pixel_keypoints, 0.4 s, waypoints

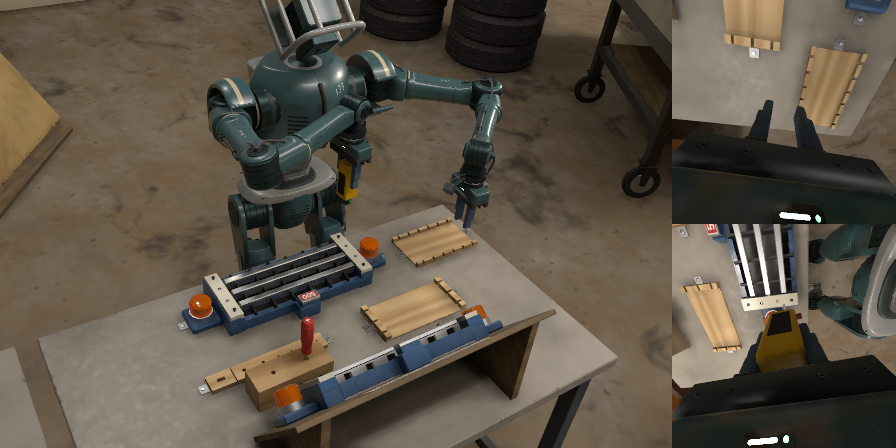R 31 -116 1816, -7 79 61, -61 -52 60, 42. L 338 -12 1865, -6 79 61, -43 -58 70, 30. Base. Camera 1296, 7 -79 -61

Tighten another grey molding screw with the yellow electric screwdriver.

R510373513512439515501425511 L633436500 B500500500
